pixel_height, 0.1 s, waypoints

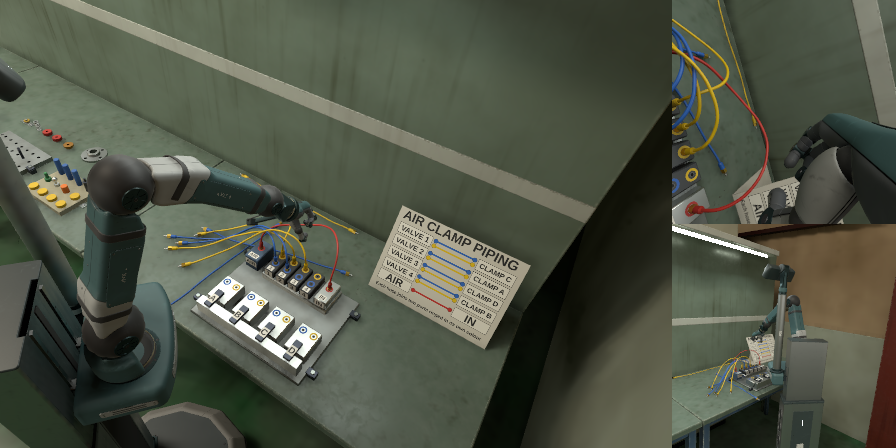R 2 859 841, 43 90 -11, 26 0 97, 16, tips 17 25 106, 17 69 107, 6 43 74. Base. Camera 1156, 6 70 72, 100 -9 0

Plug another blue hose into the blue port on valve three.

R309232297500500500501t500500500i500500500m500500499 B607500500
